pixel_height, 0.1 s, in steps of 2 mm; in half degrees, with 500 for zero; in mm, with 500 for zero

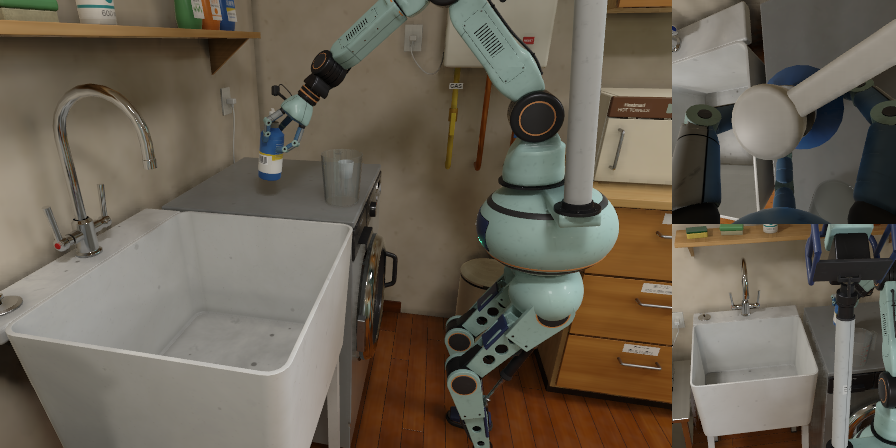R -178 263 1214, -63 77 -8, 61 55 57, 59, tips 0 -27 145, 54 29 146, -21 13 145. Camera 1290, 0 39 92, 100 0 0

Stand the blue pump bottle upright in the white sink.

R269146514500491494485t501507497i477485498m514499494
